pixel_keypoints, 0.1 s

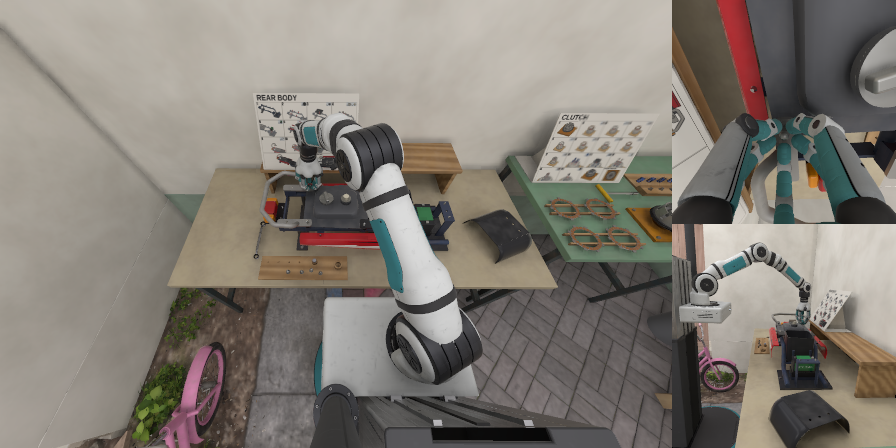R -110 -169 951, -5 51 86, -87 40 -29, 20, tips 0 -18 147, 17 -6 146, 11 14 146, -10 15 146, -17 -6 146. Base. Head 0 57. Camera 906, 0 -54 -84

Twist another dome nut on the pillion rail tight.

R472408500476437501471443500t500500500i500500500m500500500r501500500l501501500 B500500500
